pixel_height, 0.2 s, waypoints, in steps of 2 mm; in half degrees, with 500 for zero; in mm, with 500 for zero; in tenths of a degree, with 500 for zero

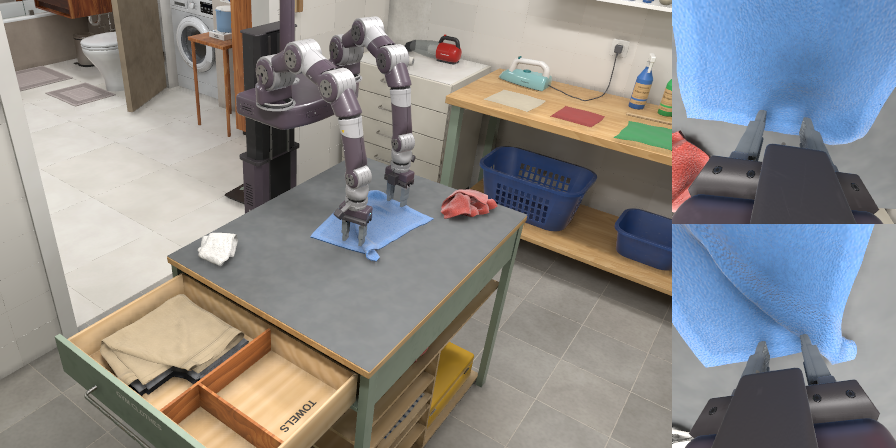R 100 1041 1604, 0 100 1, 89 1 -46, 46. L 261 1041 1868, 0 100 0, -73 0 68, 49. Base. Camera 1911, 2 52 85, 100 -4 0

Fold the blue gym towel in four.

R353241429499499500500 L396202429500500500500
